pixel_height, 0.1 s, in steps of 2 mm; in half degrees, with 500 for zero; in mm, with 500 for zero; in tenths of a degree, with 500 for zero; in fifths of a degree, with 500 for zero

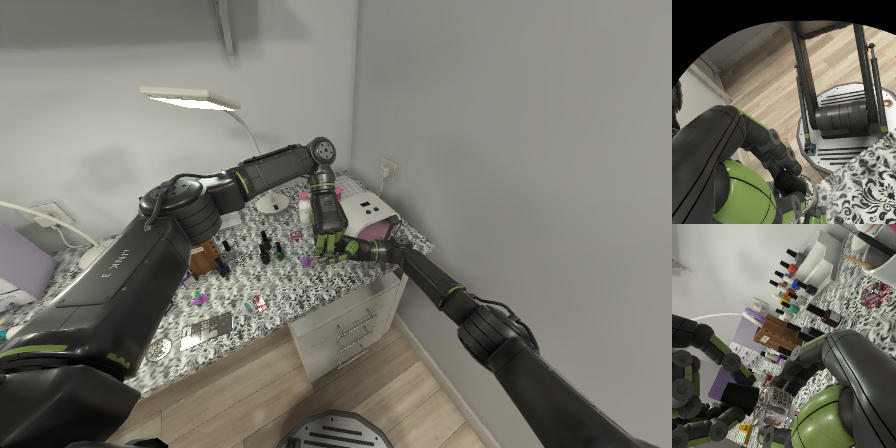R -33 461 380, -76 -15 -63, -65 14 75, 30, tips 16 21 125, 24 66 125, 7 66 125, -10 43 56, -22 42 51. L -40 419 370, -12 99 -9, -36 4 93, 14, tips 15 -30 124, 24 -57 126, 6 -60 125, -10 -43 56, -22 -42 51. Base. Head 7 42. Camera 1330, 0 68 74, 100 0 0

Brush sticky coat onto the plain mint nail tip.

R322254435500492500485t504538486i498481493m499483492r500499500l501499501 L319246456500516500487t499484495i499504499m499513494r500501500l501501500 B500500500 E499500
